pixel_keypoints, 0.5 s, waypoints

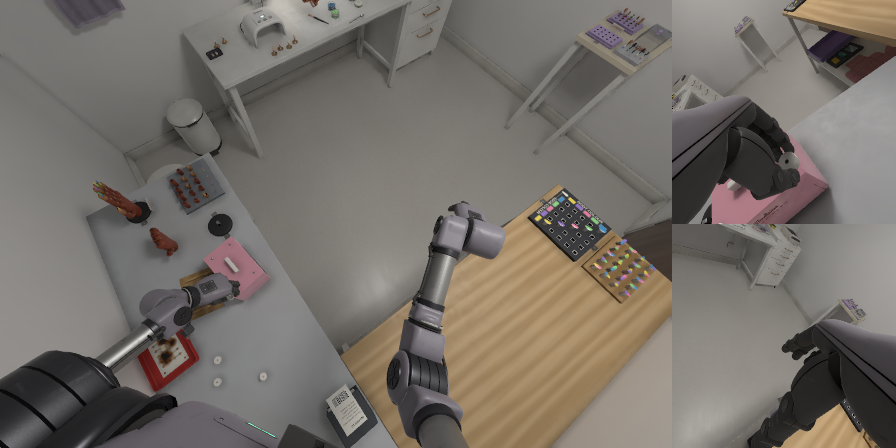R 337 7 788, 0 36 93, 38 -86 34, 96, tips 15 -12 123, 26 105 124, 5 106 125, -16 106 122, -40 102 103. L -342 231 862, 0 37 93, -81 54 -22, 16, tips 15 -29 124, 22 -61 125, 5 -59 125, -12 -42 56, -28 -40 51. Base. Camera 1052, 0 -36 -93

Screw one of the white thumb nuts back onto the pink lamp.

R631477500 L384588509398602509400592508t501488497i499507498m500504498r500500500l500501501 B500500500
